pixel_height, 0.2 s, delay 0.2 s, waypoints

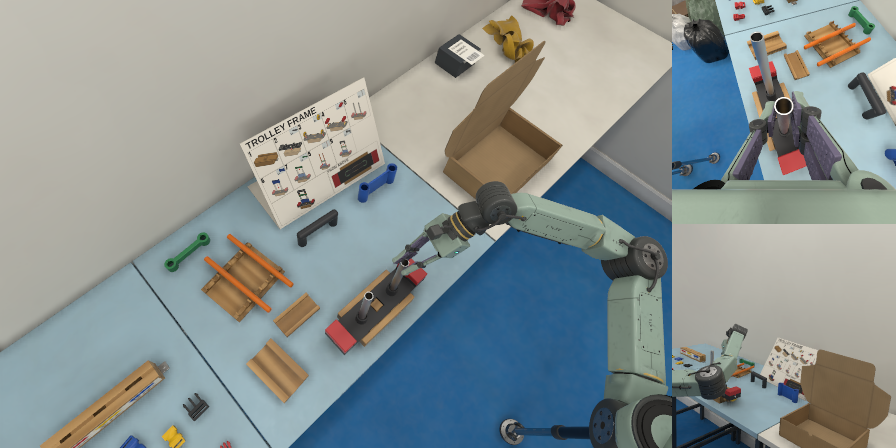R 193 901 360, -65 71 -28, -38 1 92, 19. Base. Camera 1142, 3 89 46, 100 -3 0

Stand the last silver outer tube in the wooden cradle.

R404264236501500501490 B500500500
